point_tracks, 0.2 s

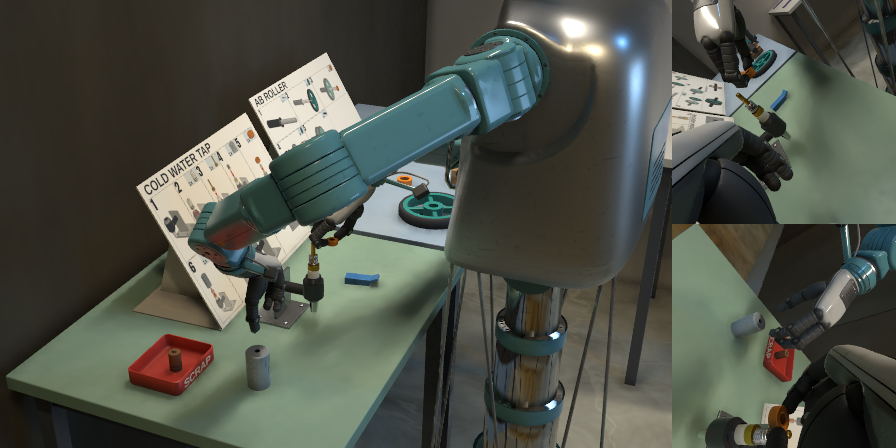R -14 33 1554, -26 70 67, -74 30 -60, 7, tips 18 31 106, 18 62 107, 6 44 66. L -116 146 1433, 1 90 44, -38 41 -83, 51, tips 15 -14 124, 21 -80 125, 4 -80 125. Base. Camera 886, -1 -90 -44
0: (345.4, 192.8, 1.474)
1: (333.1, 239.5, 1.563)
2: (321.5, 244.5, 1.546)
3: (0.018, 0.031, 0.106)
4: (0.018, 0.062, 0.107)
5: (0.006, 0.044, 0.066)
10: (260.3, 247.6, 1.380)
11: (253.6, 324.1, 1.404)
12: (273.0, 302.4, 1.463)
13: (0.015, -0.014, 0.124)
14: (0.021, -0.080, 0.125)
15: (0.004, -0.080, 0.125)
base: (0.000, 0.000, 0.000)

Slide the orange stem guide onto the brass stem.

0: (329.4, 186.4, 1.478)
1: (319.9, 232.9, 1.568)
2: (308.3, 236.9, 1.554)
3: (0.018, 0.032, 0.105)
4: (0.018, 0.060, 0.106)
10: (260.1, 247.6, 1.380)
11: (253.4, 324.2, 1.404)
12: (272.9, 302.3, 1.463)
